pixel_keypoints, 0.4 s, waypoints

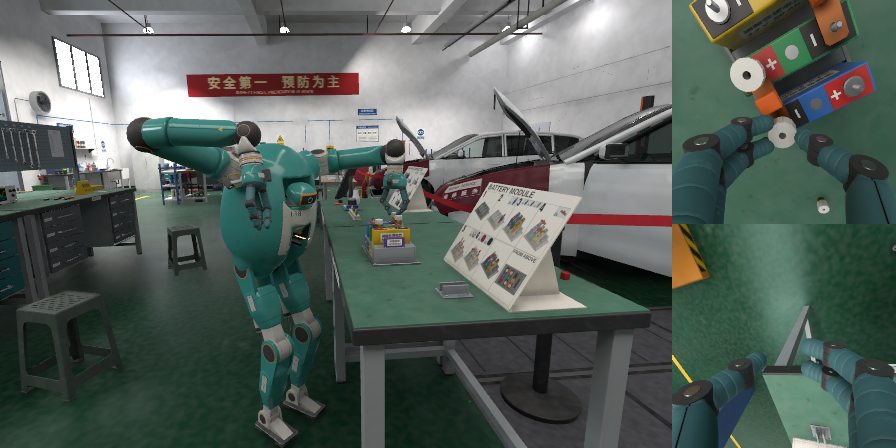R -196 -4 938, 16 98 -11, 13 9 99, 31, tips 0 -25 146, 12 24 147, -12 24 147. L 224 -49 1403, 2 98 19, -89 -7 45, 18, tips 0 18 145, 12 -17 146, -12 -16 146. Base. Camera 378, -3 -98 -19

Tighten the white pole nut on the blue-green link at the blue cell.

R417429500420495504425498496t500500500i500500500m500501500 L557433501556479503559480497t500501500i500499500m500499500 B500500500
